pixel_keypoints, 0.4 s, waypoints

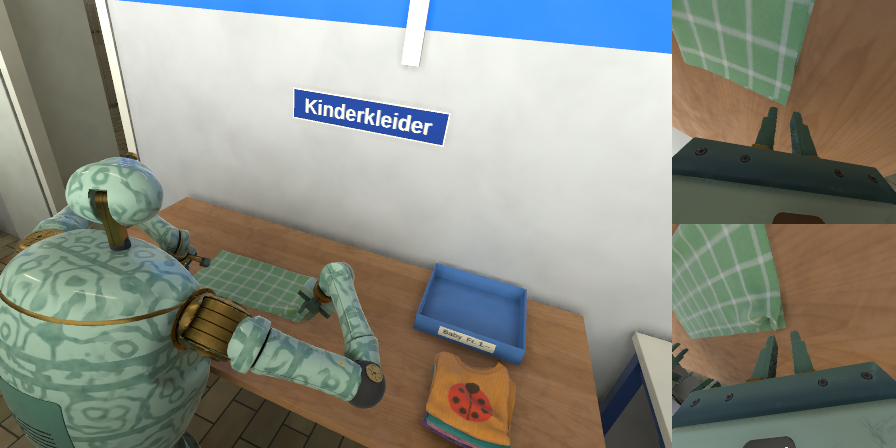R -89 265 1137, -45 61 66, 77 64 -6, 20. L -500 169 1250, -21 57 80, -38 70 -60, 20. Base. Camera 1665, 6 -86 -51

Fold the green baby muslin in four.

R486592483464616484474629484 L341537487341573488349559488 B500500500
